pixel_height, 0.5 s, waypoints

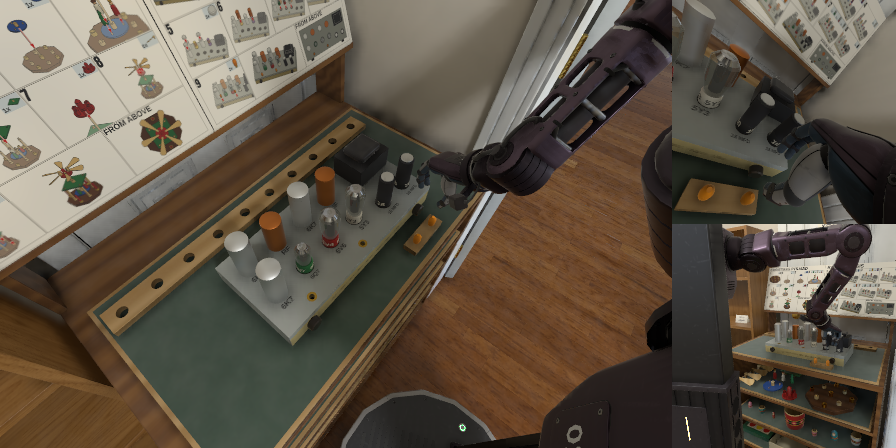R 180 504 414, -4 100 7, -45 -8 89, 39, tips 13 13 104, 20 65 105, 5 66 105, -8 34 55, -18 33 50. Base. Camera 614, -1 83 56, 100 1 0

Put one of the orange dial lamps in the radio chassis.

R435210069501485501501t500500500i500500500m500500500r500500499l500500500 B500500500
